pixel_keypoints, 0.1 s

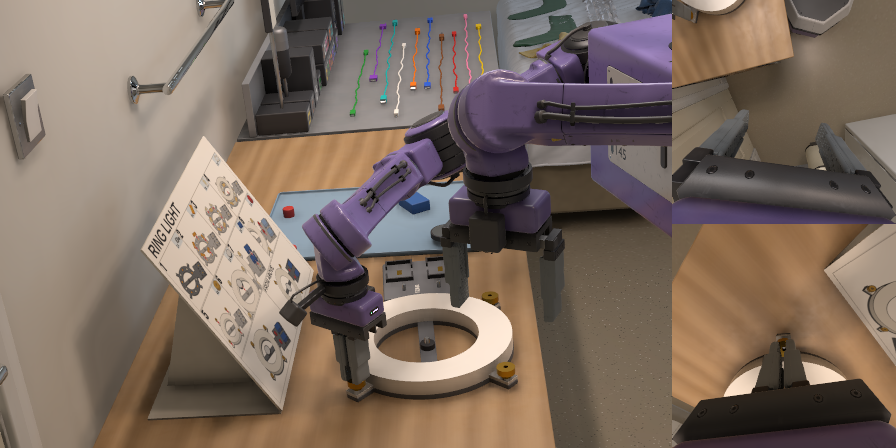R 26 203 1547, 12 90 42, -77 -18 62, 9. L 180 80 1195, 11 90 41, 87 11 -48, 94. Base. Camera 868, -12 -90 -41

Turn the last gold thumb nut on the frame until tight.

R508604500529720501508714499 L661457500 B500500500
